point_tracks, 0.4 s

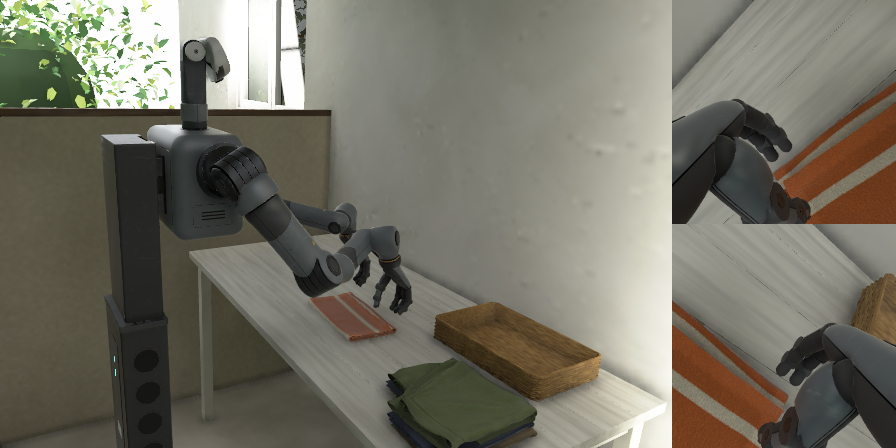R 151 245 1640, -35 93 8, 81 25 54, 52, tips 17 12 123, 27 81 125, 6 81 124, -16 81 121. L 52 185 1831, -36 93 10, -84 -28 -47, 53, tips 17 -12 124, 27 -81 125, 6 -82 125, -16 -81 121. Base. Camera 1548, 4 -96 -27
0: (399.3, 267.2, 1.630)
1: (376.0, 301.9, 1.620)
2: (394.0, 306.0, 1.659)
3: (0.017, 0.012, 0.123)
4: (0.027, 0.081, 0.125)
5: (0.006, 0.081, 0.124)
6: (-0.016, 0.081, 0.121)
10: (363.5, 245.1, 1.819)
11: (341.4, 275.4, 1.814)
12: (359.1, 280.3, 1.848)
13: (0.017, -0.012, 0.124)
14: (0.027, -0.081, 0.125)
15: (0.006, -0.082, 0.125)
16: (-0.016, -0.081, 0.121)
base: (0.000, 0.000, 0.000)

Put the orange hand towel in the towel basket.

0: (399.0, 258.6, 1.621)
1: (379.7, 295.9, 1.621)
2: (398.8, 296.9, 1.659)
3: (0.017, 0.012, 0.124)
5: (0.006, 0.082, 0.124)
10: (362.9, 237.3, 1.811)
11: (344.8, 270.1, 1.815)
12: (363.4, 272.2, 1.848)
14: (0.027, -0.082, 0.125)
